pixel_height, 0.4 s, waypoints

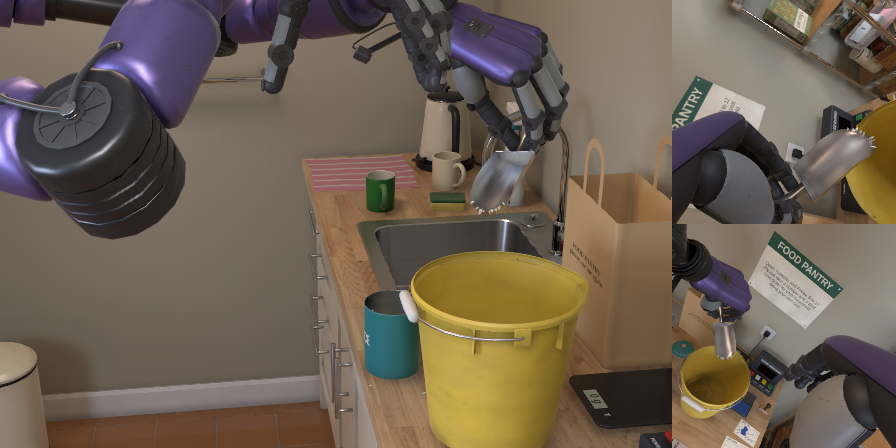R 16 287 1232, 0 100 0, 99 0 12, 168, tips 26 -18 216, 37 182 218, 7 183 219, -22 184 213, -49 181 180. L 303 475 1547, 39 90 20, -72 16 68, 12, tips 26 -62 217, 37 -99 219, 7 -99 219, -22 -96 212, -49 -99 191. Camera 945, -1 37 93, 100 1 0

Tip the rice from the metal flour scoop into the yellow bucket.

R350073658500500500500 L511145453476482516488t496468489i498517493m501508497r501506497
